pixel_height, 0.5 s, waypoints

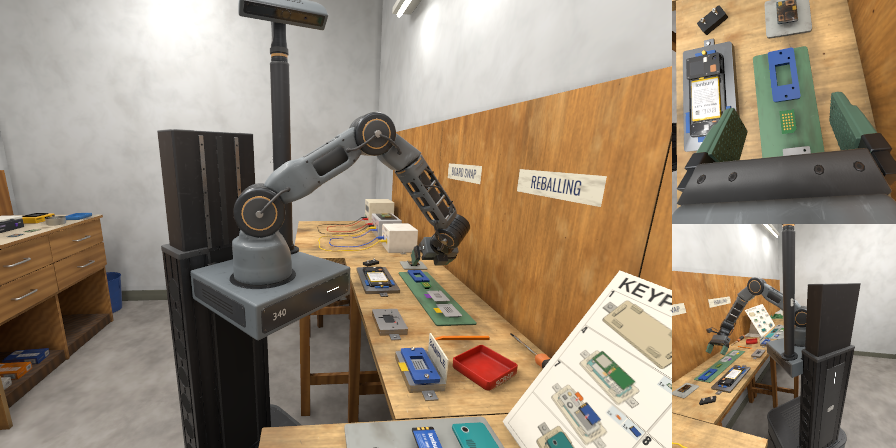R 304 327 970, -5 67 74, 100 -1 8, 94. Base. Camera 434, 0 22 98, 100 -1 0

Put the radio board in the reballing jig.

R425278033500501500449 B500500500
